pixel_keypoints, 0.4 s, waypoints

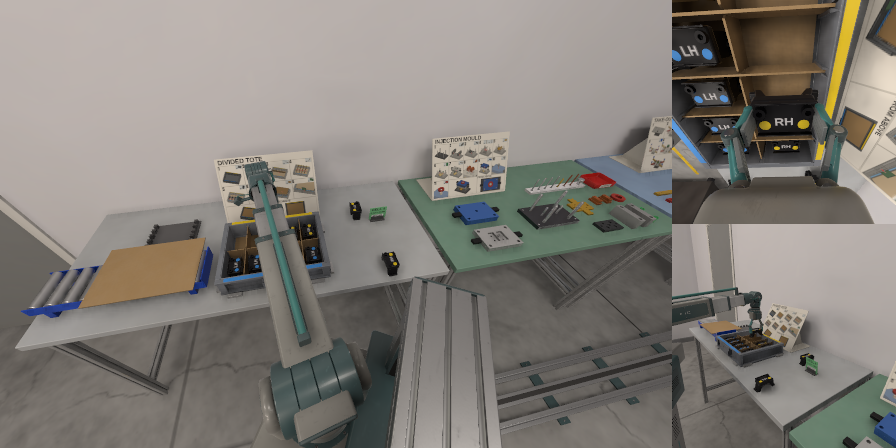R -258 -6 968, 0 71 70, -19 -69 70, 69. Base. Camera 799, 0 -71 -70

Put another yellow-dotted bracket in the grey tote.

R430468518435512521435492512 B500500500
